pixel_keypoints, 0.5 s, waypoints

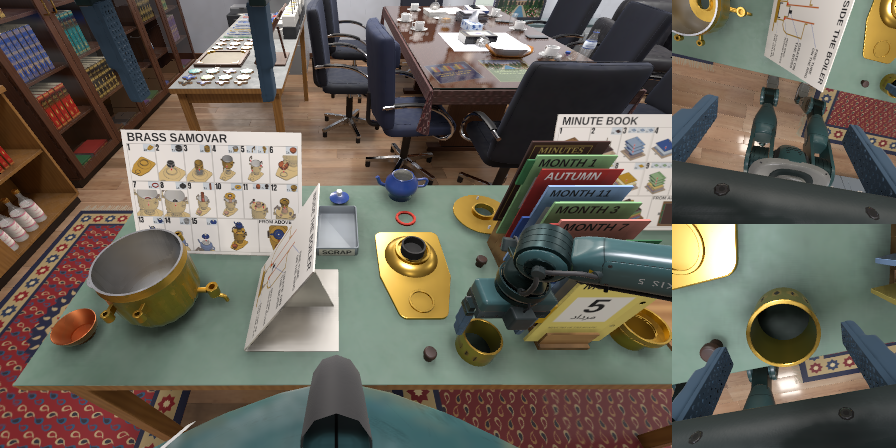R 276 186 552, 1 71 71, 100 -1 0, 96. L -123 -127 279, 0 71 70, 100 0 0, 110. Base. Head 0 45. Camera 607, 0 -71 -70

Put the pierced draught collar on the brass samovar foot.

R666622564 L308084500 B500500500
